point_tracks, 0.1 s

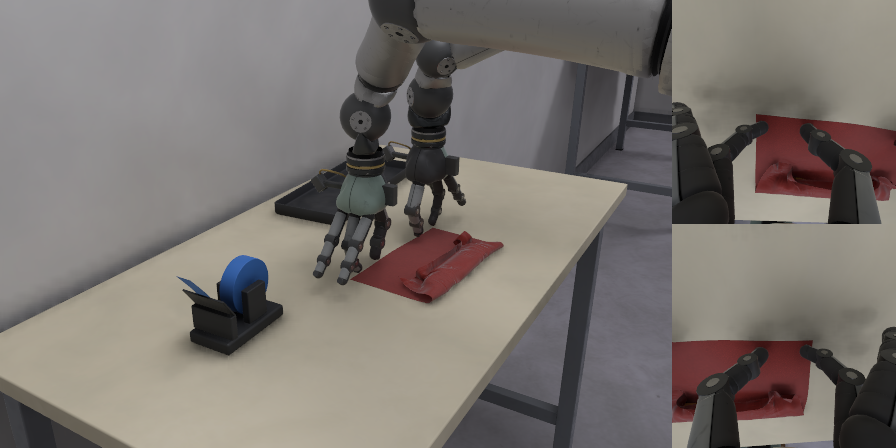R 163 -4 1243, 2 92 40, 57 -34 75, 36, tips 0 -28 145, 23 103 129, 0 26 146, -23 102 129. L 49 53 1111, 2 92 39, 56 -33 76, 36, tips 0 28 145, 23 -101 131, 0 -26 146, -23 -103 129. Base. Camera 510, -2 -92 -39
0: (426.8, 157.9, 1.195)
1: (417.3, 226.1, 1.223)
2: (431.9, 215.6, 1.264)
3: (0.000, -0.028, 0.145)
4: (0.023, 0.103, 0.129)
5: (0.000, 0.026, 0.146)
6: (-0.023, 0.102, 0.129)
10: (364.8, 186.4, 1.065)
11: (374.1, 249.6, 1.132)
12: (355.8, 262.3, 1.090)
13: (0.000, 0.028, 0.145)
14: (0.023, -0.101, 0.131)
15: (0.000, -0.026, 0.146)
16: (-0.023, -0.103, 0.129)
base: (0.000, 0.000, 0.000)

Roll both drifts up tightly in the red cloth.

0: (427.1, 162.4, 1.197)
1: (417.5, 230.3, 1.225)
2: (432.1, 219.6, 1.267)
3: (0.000, -0.027, 0.145)
4: (0.023, 0.102, 0.129)
5: (0.000, 0.027, 0.147)
10: (365.4, 191.2, 1.067)
11: (374.7, 254.0, 1.135)
12: (356.4, 266.9, 1.092)
13: (0.000, 0.028, 0.144)
14: (0.023, -0.103, 0.129)
15: (0.000, -0.026, 0.147)
